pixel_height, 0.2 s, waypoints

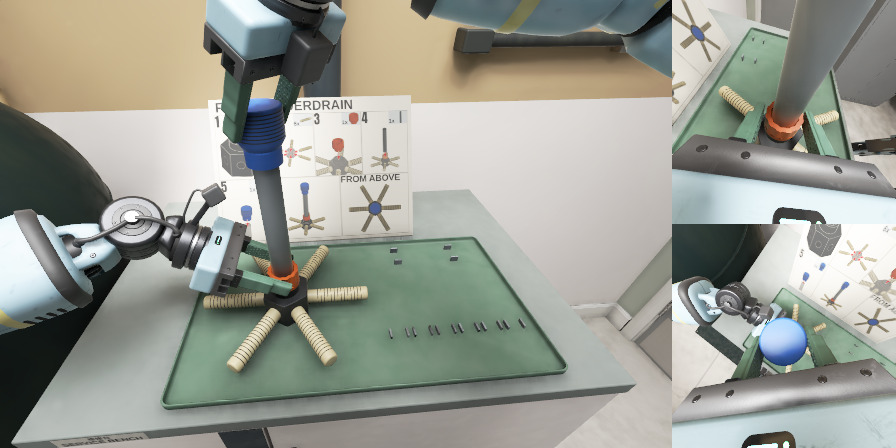R -85 106 332, -39 87 31, 61 -1 79, 55. L -81 342 332, 88 47 7, 8 0 -100, 52. Base. Head -6 37. Camera 431, 0 60 80, 100 0 0

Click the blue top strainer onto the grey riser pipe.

R257119324500500500525 L283271090500500500520 B500500500
